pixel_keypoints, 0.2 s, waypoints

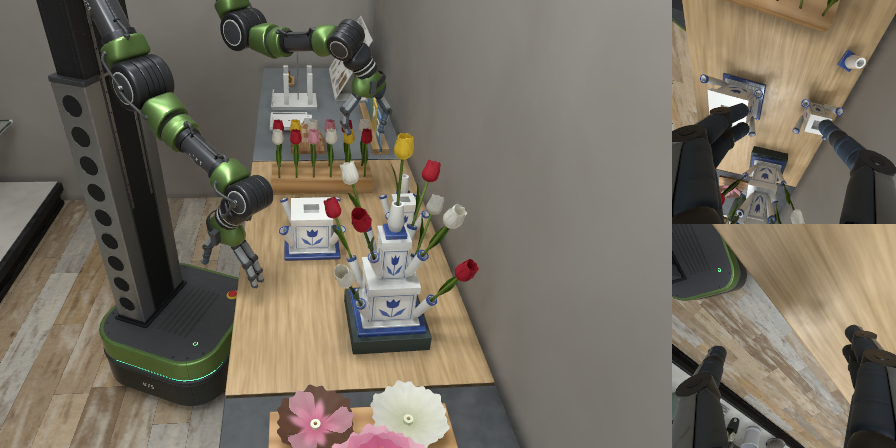R -245 105 1215, -3 81 58, 89 29 -36, 126, tips 0 -75 146, 12 74 147, -12 74 147. L 76 -257 1396, -7 87 50, 97 -6 25, 77, tips 0 48 146, 12 -46 147, -12 -46 147. Base. Camera 873, 2 -82 -57

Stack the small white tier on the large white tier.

R390503501370550501420580501 L532288501545354502508355500t500500500i500500500m500500500 B514489494
